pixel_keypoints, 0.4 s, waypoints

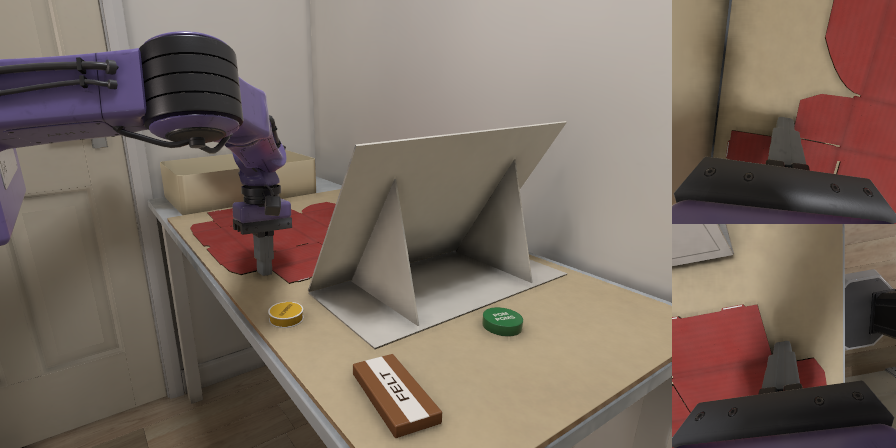R -132 80 816, 0 97 23, -85 12 -51, 0. L -188 -52 1212, 20 85 48, 53 32 -78, 0. Base. Camera 1112, -2 -95 -31

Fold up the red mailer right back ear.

R442470490450563492442568487 L392416467405481468400478467 B500500500
